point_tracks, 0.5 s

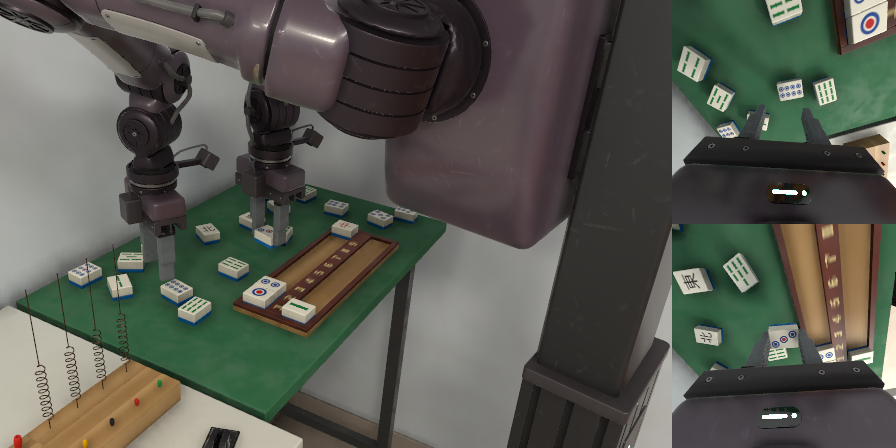R -109 13 1092, -7 89 44, 75 34 -57, 39. L -260 56 986, -6 90 44, 58 39 -72, 52. Base. Camera 568, 6 -89 -44
0: (269.5, 161.8, 1.038)
1: (255.2, 224.8, 1.108)
2: (280.5, 237.3, 1.075)
10: (152.7, 185.8, 0.934)
11: (167.2, 272.0, 0.961)
12: (148.1, 250.8, 1.012)
base: (0.000, 0.000, 0.000)

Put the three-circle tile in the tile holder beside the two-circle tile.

0: (283.7, 186.5, 0.982)
1: (267.8, 253.7, 1.045)
2: (295.1, 262.9, 1.025)
10: (110.2, 191.8, 0.952)
11: (121.8, 277.1, 0.977)
12: (111.8, 254.5, 1.033)
